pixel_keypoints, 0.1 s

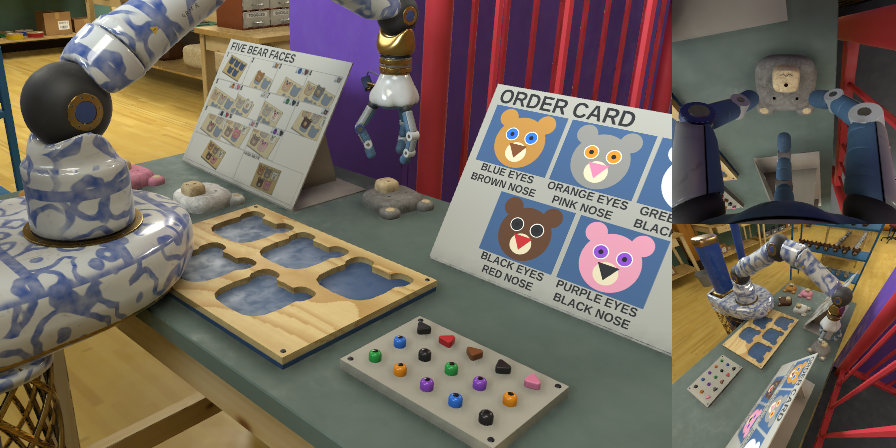R 107 -138 1325, -1 93 38, 100 -1 3, 61, tips 0 -39 146, 33 19 146, -33 19 146. Base. Camera 488, 0 -92 -38

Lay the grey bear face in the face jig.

R553295508528388508574387508t500499500i500499500m500499500
